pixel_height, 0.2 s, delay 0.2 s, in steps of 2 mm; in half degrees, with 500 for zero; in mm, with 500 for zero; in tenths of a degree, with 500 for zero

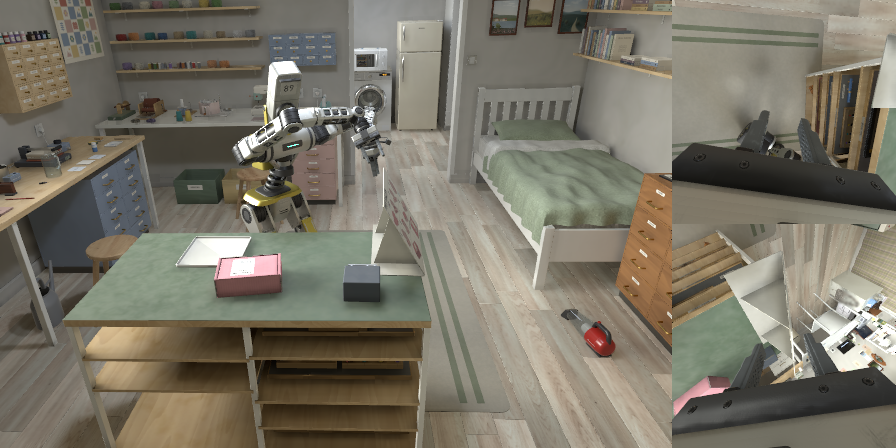R 148 586 1900, 36 72 -60, 90 -44 1, 54. L 171 743 2153, 18 97 -19, -28 -13 -95, 41. Base. Camera 1704, -1 42 91, 100 3 0

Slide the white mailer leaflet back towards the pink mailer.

R378159554498512493500 L375172481 B500500500
